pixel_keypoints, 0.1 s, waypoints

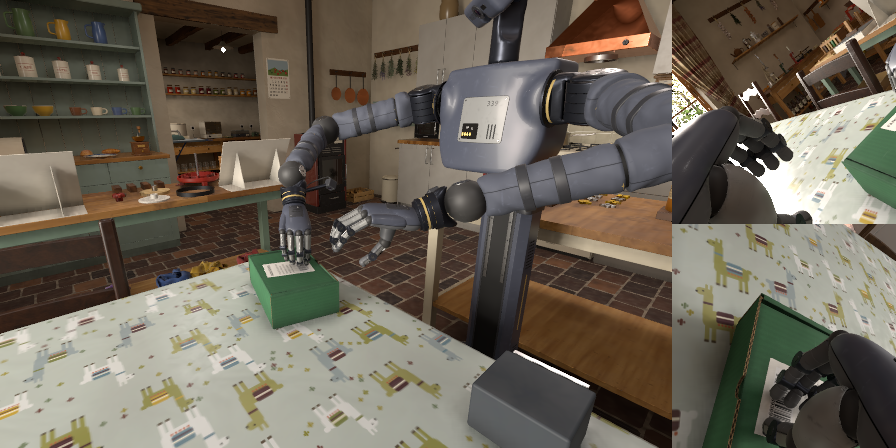R -82 86 858, 1 95 30, 17 29 -94, 15, tips 15 31 125, 21 62 125, 4 62 125, -12 62 122, -28 64 109. L 29 51 639, -56 78 27, 82 55 14, 47, tips 15 -16 125, 21 -78 126, 4 -78 125, -12 -78 122, -28 -80 109. Base. Camera 433, -1 -95 -30

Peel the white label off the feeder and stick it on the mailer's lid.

R465477500466542496467548504t500501500i500501500m500500500r500502500l500501500 L552464499527552499500526500t500499500i500500500m500500500r500500500l500501500 B500500500
